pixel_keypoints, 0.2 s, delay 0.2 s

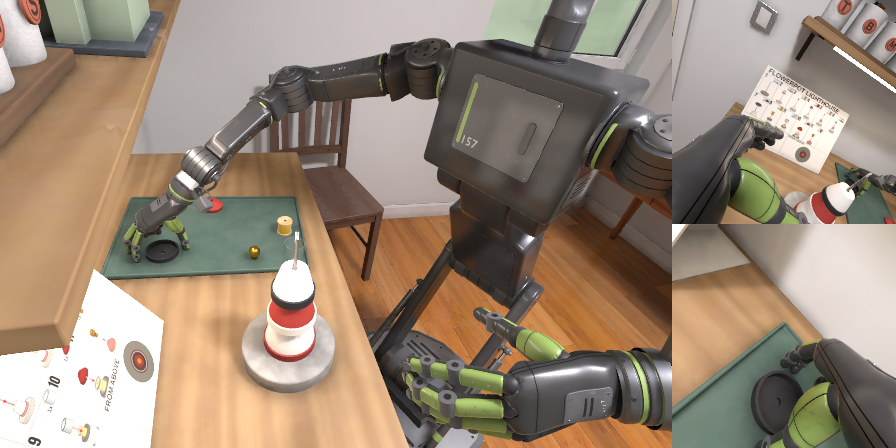R -393 59 864, -14 79 60, -88 18 -44, 86, tips 15 -5 124, 24 96 125, 6 97 125, -10 41 66, -21 40 59. L 121 121 399, -63 -18 75, 76 -31 57, 96, tips 15 12 123, 21 -106 124, 4 -106 125, -13 -107 122, -28 -104 102. Base. Camera 625, 12 -80 -59

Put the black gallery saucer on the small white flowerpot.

R320474501349532497306545506t500510500i500491500m500494500r500500499l500500500 L740764500643635500577716500 B500500500
